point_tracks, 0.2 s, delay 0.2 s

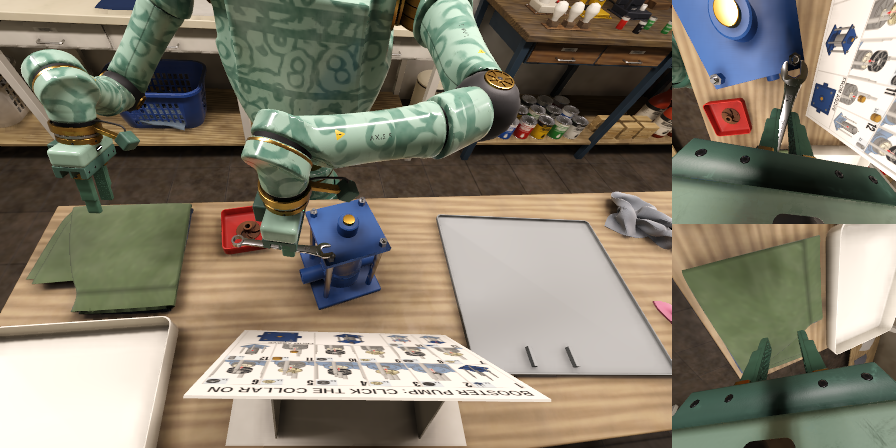R -451 -46 595, -15 82 56, 14 57 -81, 38. L -77 35 524, -7 58 81, -11 80 -59, 13. Base. Camera 660, 8 -59 -81
0: (79.7, 138.2, 0.528)
1: (106.2, 191.5, 0.618)
2: (91.9, 207.1, 0.571)
10: (285.3, 197.6, 0.427)
11: (287.3, 252.1, 0.515)
12: (291.2, 235.6, 0.534)
base: (0.000, 0.000, 0.000)

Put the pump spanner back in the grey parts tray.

0: (80.1, 138.1, 0.528)
1: (106.5, 191.4, 0.618)
2: (92.2, 207.0, 0.571)
10: (354.8, 193.6, 0.432)
11: (347.3, 244.8, 0.524)
12: (343.7, 235.0, 0.535)
